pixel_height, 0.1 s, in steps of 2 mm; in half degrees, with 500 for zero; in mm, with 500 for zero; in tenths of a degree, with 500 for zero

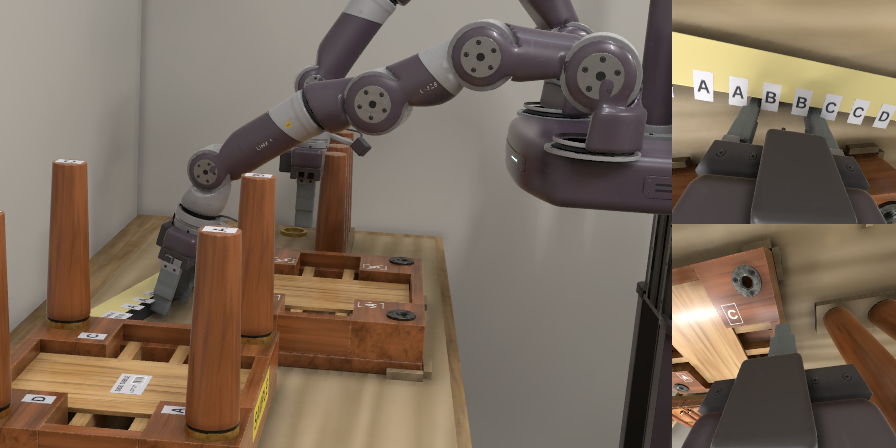R -28 415 1817, -2 100 -5, 6 5 100, 0. L -224 520 1666, -27 96 9, 29 -1 96, 64. Base. Camera 1391, 1 22 97, 100 -6 0

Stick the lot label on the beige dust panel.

R302219488500500500501 L153291439503500510500 B500500500
